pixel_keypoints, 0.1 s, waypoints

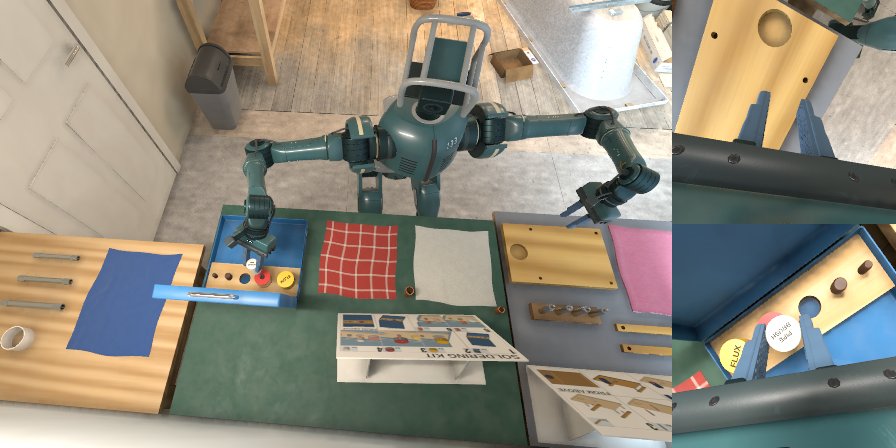R -246 119 992, -21 79 58, -89 -41 22, 33. L 702 -13 1013, -25 48 84, -15 -88 45, 30. Base. Camera 1899, -1 -45 -89

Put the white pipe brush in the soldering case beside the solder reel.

R407520515413570515400562511 L767460500 B500500500
